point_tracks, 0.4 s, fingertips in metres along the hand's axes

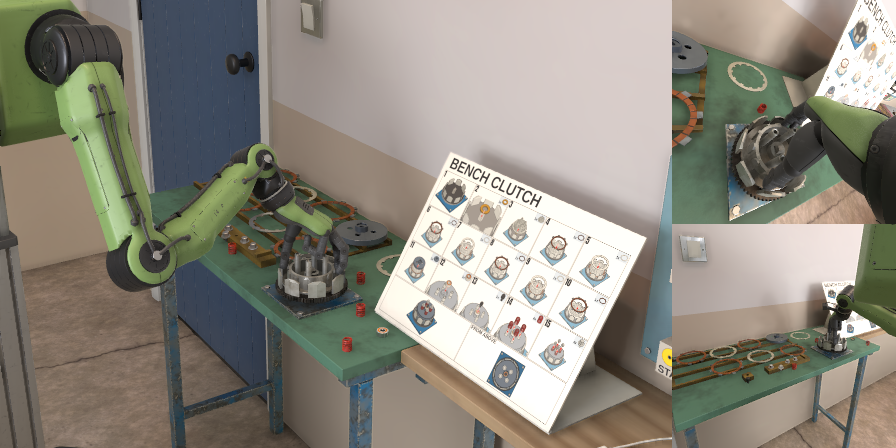R -46 74 1795, -2 92 39, 100 5 -6, 87, tips 16 -4 125, 23 96 126, 6 100 126, -10 43 56. Base. Camera 844, 1 -92 -40
0: (311.3, 202.8, 1.749)
1: (281.7, 261.2, 1.799)
2: (339.1, 264.4, 1.792)
3 thumb: (0.016, -0.004, 0.125)
4 index: (0.023, 0.096, 0.126)
5 middle: (0.006, 0.100, 0.126)
6 ring: (-0.010, 0.043, 0.056)
base: (0.000, 0.000, 0.000)

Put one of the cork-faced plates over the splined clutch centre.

0: (311.2, 199.8, 1.746)
1: (280.5, 258.1, 1.797)
2: (340.1, 261.8, 1.789)
3 thumb: (0.015, -0.007, 0.124)
4 index: (0.023, 0.100, 0.126)
5 middle: (0.006, 0.101, 0.126)
6 ring: (-0.010, 0.042, 0.061)
